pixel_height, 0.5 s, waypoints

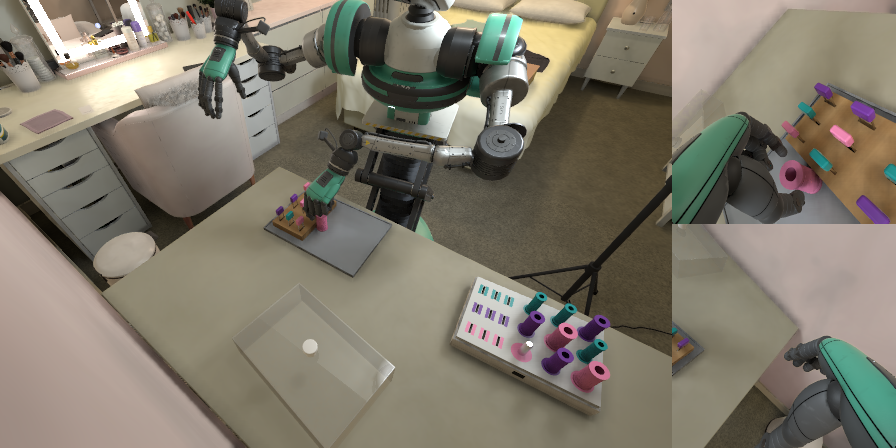R -291 413 838, 0 100 0, -42 0 -91, 96, tips 15 -12 123, 21 106 124, 4 106 125, -13 107 122, -28 104 102. L -54 644 657, 1 100 1, 78 -2 63, 27, tips 15 -17 124, 15 -76 125, 7 -43 74, -10 -40 66, -21 -40 59. Base. Camera 719, -1 73 69, 100 2 0

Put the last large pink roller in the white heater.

L320213067500500500493t500495500i500505500m500500499r500500500l500500500 B500500500
